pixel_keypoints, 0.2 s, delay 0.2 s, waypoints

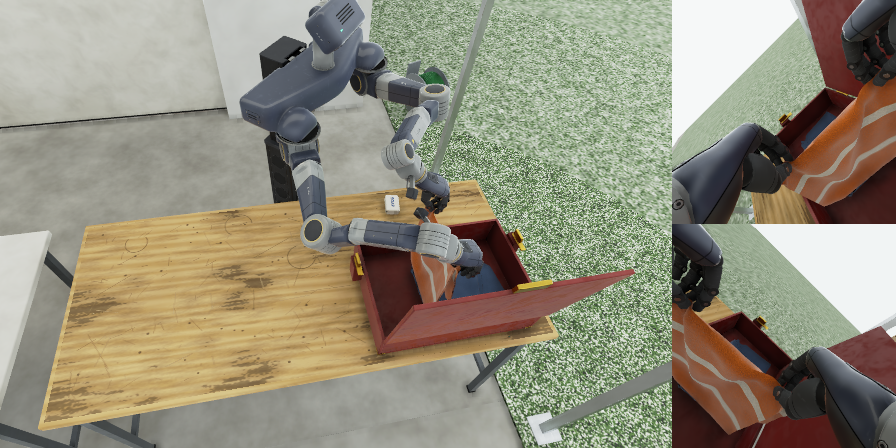R 322 110 1071, 4 58 81, 94 -31 17, 0, tips 21 46 121, 20 61 126, 4 56 125, -12 50 122, -28 53 109. L 283 -45 1188, 5 60 80, -100 3 3, 0, tips 16 -48 121, 22 -61 126, 4 -57 124, -12 -53 122, -28 -55 109. Base. Camera 1262, 3 -60 -80

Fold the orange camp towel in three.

R614532510602571509611565510t500531481i500472487m501490494r500500500l500501500 L587443509580484509586483508t505469480i498526488m501509496r500500500l500500500 B500500500
